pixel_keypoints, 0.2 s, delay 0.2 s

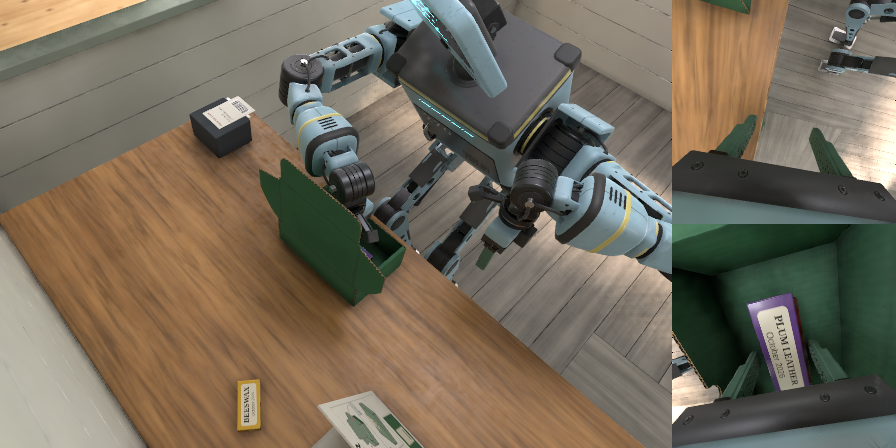R 17 43 1096, -7 58 81, -71 54 -45, 66. L 327 57 995, -7 59 81, 71 -54 46, 74. Base. Camera 939, 7 -59 -81

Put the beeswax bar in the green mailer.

R512464472 L678513474669544477642583476 B500500500
